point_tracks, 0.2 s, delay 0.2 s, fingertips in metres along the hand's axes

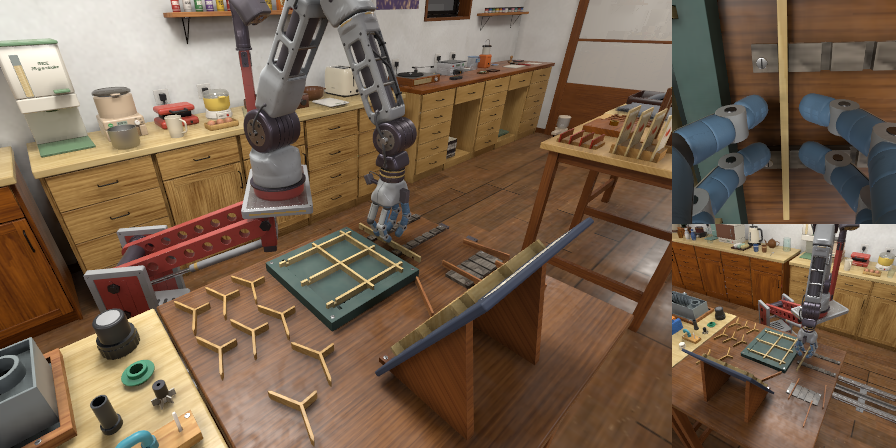R 135 20 939, 1 86 51, 77 -33 54, 20, tips 18 -18 146, 18 18 146, -18 18 146, -18 -18 146. Base. Camera 1335, -2 -86 -50
0: (390.0, 188.5, 0.878)
1: (381.7, 233.2, 0.928)
2: (392.3, 228.0, 0.950)
3 thumb: (0.018, -0.018, 0.146)
4 index: (0.018, 0.018, 0.146)
5 middle: (-0.018, 0.018, 0.146)
6 ring: (-0.018, -0.018, 0.146)
base: (0.000, 0.000, 0.000)

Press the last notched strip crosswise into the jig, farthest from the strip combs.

0: (389.6, 195.0, 0.887)
1: (382.8, 238.3, 0.939)
2: (390.8, 234.2, 0.956)
3 thumb: (0.018, -0.012, 0.146)
4 index: (0.018, 0.013, 0.146)
5 middle: (-0.018, 0.012, 0.147)
6 ring: (-0.018, -0.013, 0.146)
